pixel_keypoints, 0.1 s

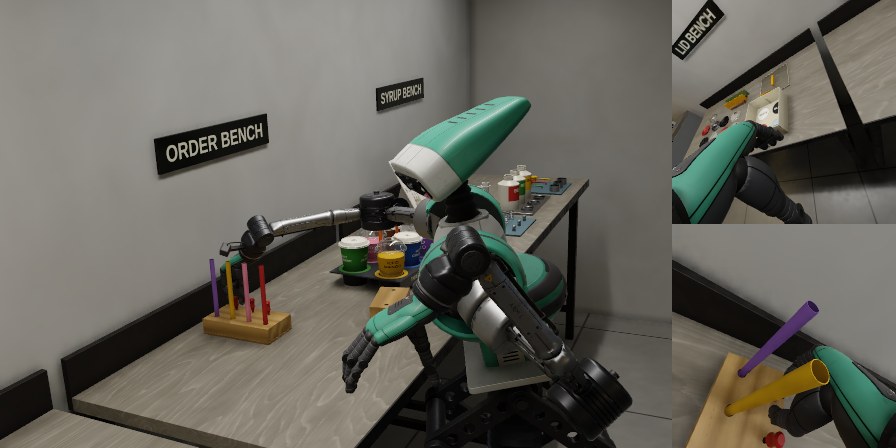R -264 195 1955, 5 97 25, -73 -13 67, 17, tips 15 24 124, 15 69 126, 6 43 74, -10 40 66, -21 39 60. L 83 222 1065, 5 96 26, 99 -2 -13, 96, tips 15 12 123, 21 -106 124, 4 -106 125, -13 -107 122, -28 -104 102. Base. Camera 751, -5 -97 -26

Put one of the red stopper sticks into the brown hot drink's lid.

R395544500403611501396607499t500505500i500494500m500500500l500500500 L554612500 B500500500
